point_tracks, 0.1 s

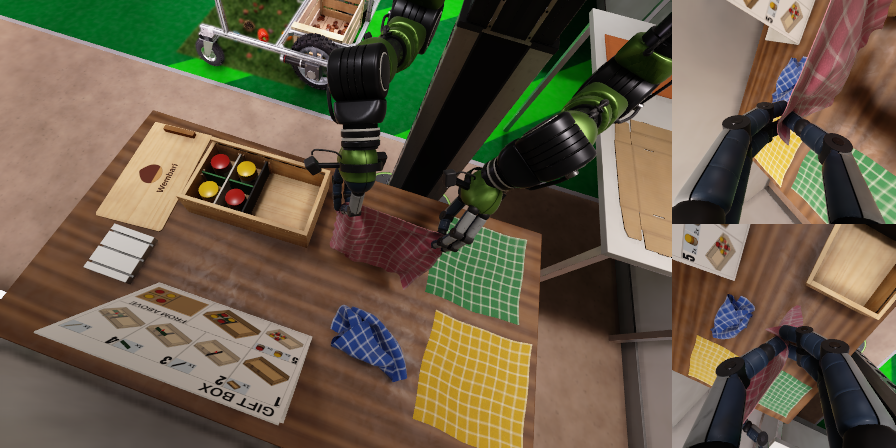R 17 -35 584, -15 53 83, -25 -84 49, 0, tips 0 -5 145, 12 3 146, -12 3 147. L 204 35 584, -45 79 41, -6 -49 87, 0, tips 0 6 146, 12 -3 148, -12 -2 147. Base. Camera 813, 7 -41 -91
0: (357.0, 161.1, 0.484)
1: (345.0, 208.9, 0.580)
2: (342.3, 200.5, 0.589)
3: (0.000, -0.005, 0.145)
4: (0.012, 0.003, 0.146)
5: (-0.012, 0.003, 0.147)
10: (481.6, 188.8, 0.535)
11: (439.4, 238.4, 0.593)
12: (443.1, 244.0, 0.576)
13: (0.000, 0.006, 0.146)
14: (0.012, -0.003, 0.148)
15: (-0.012, -0.002, 0.147)
base: (0.000, 0.000, 0.000)

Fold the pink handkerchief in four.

0: (353.4, 164.8, 0.493)
1: (342.0, 212.0, 0.587)
2: (339.8, 203.7, 0.597)
3: (0.000, 0.010, 0.137)
4: (0.012, -0.008, 0.141)
5: (-0.012, -0.009, 0.140)
10: (479.8, 189.4, 0.528)
11: (439.9, 241.0, 0.586)
12: (443.5, 246.5, 0.569)
13: (0.000, -0.011, 0.138)
14: (0.012, 0.011, 0.141)
15: (-0.012, 0.011, 0.141)
